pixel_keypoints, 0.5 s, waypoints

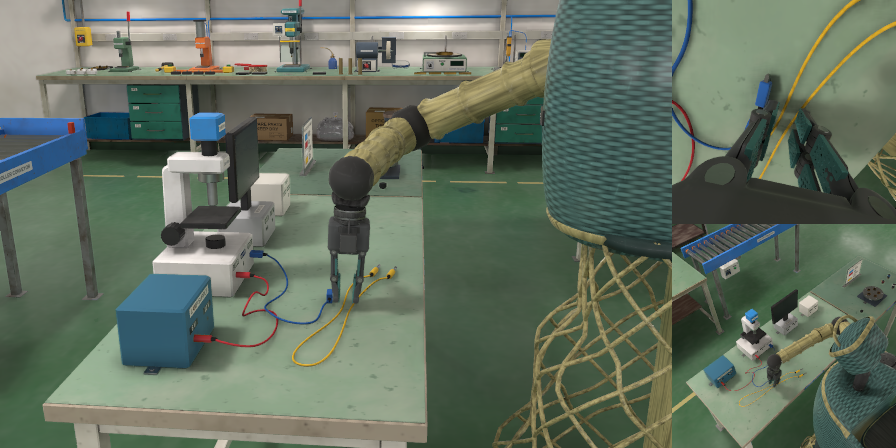R 21 134 1421, -4 96 26, 100 5 -2, 25. Base. Camera 598, -1 -95 -31

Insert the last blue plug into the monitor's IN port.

R502520503474596501495606505 B500500500
